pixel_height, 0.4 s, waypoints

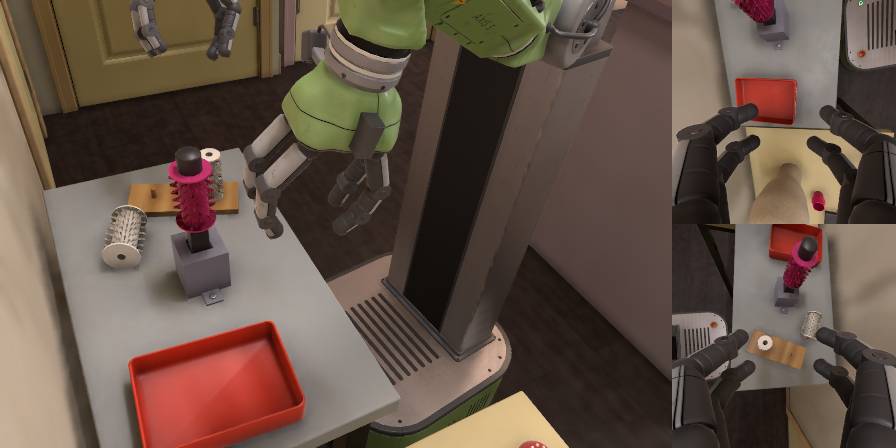R -167 344 702, 7 84 -54, -87 -22 -45, 66, tips 18 -43 147, 18 40 147, -18 40 147, -18 -40 147. L -4 350 401, -25 97 2, 90 22 38, 60, tips 18 43 147, 18 -33 147, -18 -33 147, -18 33 147. Base. Camera 591, 5 67 74, 100 -7 0

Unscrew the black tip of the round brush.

R165058239495513491490t500506500i500494500m500494500r500506500 L262191240476601496483t500493499i500508499m500508499r500492499 B500500500
